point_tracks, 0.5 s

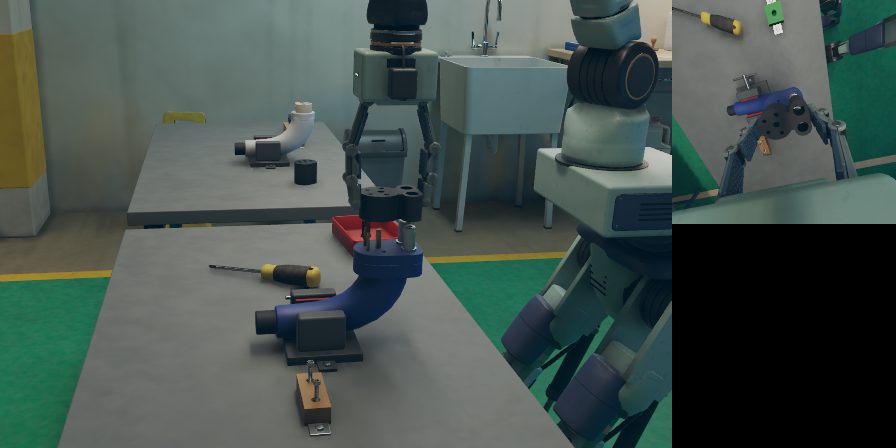R 70 -42 1000, -2 95 31, 99 -3 17, 79. Base. Camera 476, 2 -95 -30
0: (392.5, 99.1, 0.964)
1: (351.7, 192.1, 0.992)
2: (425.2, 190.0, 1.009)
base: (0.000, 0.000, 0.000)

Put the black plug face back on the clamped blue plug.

0: (391.7, 114.6, 0.969)
1: (354.8, 206.5, 0.999)
2: (420.7, 204.4, 1.014)
